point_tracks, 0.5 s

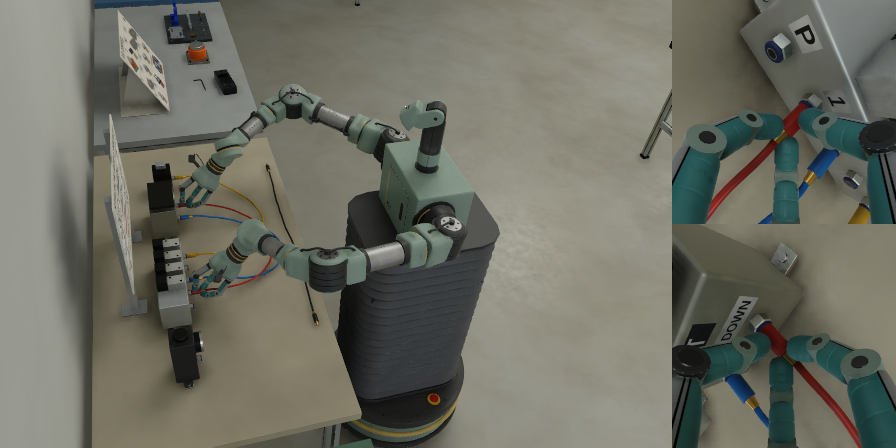R -486 -71 2037, -62 70 36, 71 30 64, 11, tips 0 -20 147, 11 5 147, -8 2 146. L -381 187 1767, -66 66 36, -70 -37 -61, 11, tips 0 21 147, 10 -4 145, -9 -3 144. Base. Camera 1400, 6 -74 -67
0: (207.5, 174.9, 1.994)
1: (183.7, 199.9, 2.027)
2: (191.7, 203.0, 2.047)
3: (0.000, -0.020, 0.147)
4: (0.011, 0.005, 0.147)
5: (-0.008, 0.002, 0.146)
10: (226.9, 261.9, 1.724)
11: (197.2, 286.8, 1.757)
12: (206.3, 290.2, 1.777)
13: (0.000, 0.021, 0.147)
14: (0.010, -0.004, 0.145)
15: (-0.009, -0.003, 0.144)
base: (0.000, 0.000, 0.000)

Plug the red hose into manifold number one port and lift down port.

0: (207.7, 174.8, 1.995)
1: (181.7, 198.9, 2.023)
2: (193.8, 203.5, 2.052)
4: (0.019, 0.012, 0.147)
5: (-0.021, 0.013, 0.147)
10: (226.7, 262.2, 1.724)
11: (194.5, 286.3, 1.752)
12: (208.2, 291.4, 1.781)
13: (0.000, 0.020, 0.146)
14: (0.020, -0.012, 0.147)
15: (-0.020, -0.013, 0.147)
